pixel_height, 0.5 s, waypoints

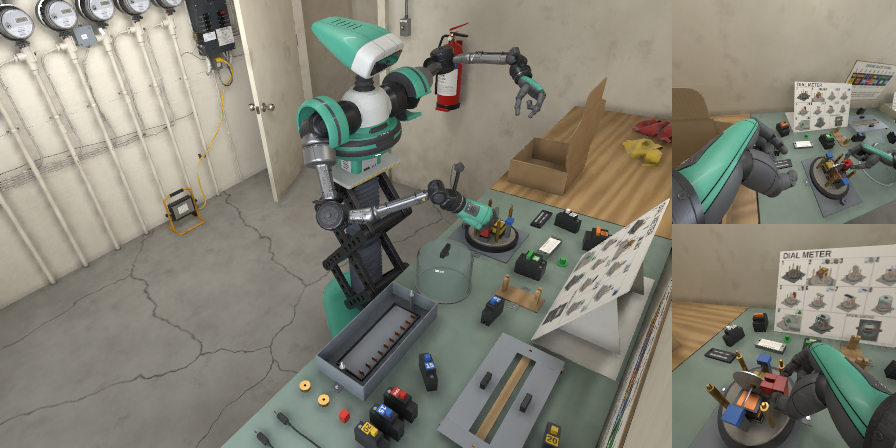R 412 801 1122, 43 77 47, 75 -2 -66, 9, tips 15 29 124, 16 63 125, 7 45 63, -10 43 56, -22 42 51. L 595 568 1408, -46 70 -54, -77 -1 64, 15, tips 15 -26 125, 15 -68 126, 6 -43 74, -10 -40 66, -21 -39 59. Base. Camera 912, -5 57 82, 100 9 0

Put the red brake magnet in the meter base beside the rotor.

R486223099500503498491t503517495i502483494m500500500r500500500l501499501 L524112344500500500501t500500500i500500500m500500499r500500500l500500500 B500500500
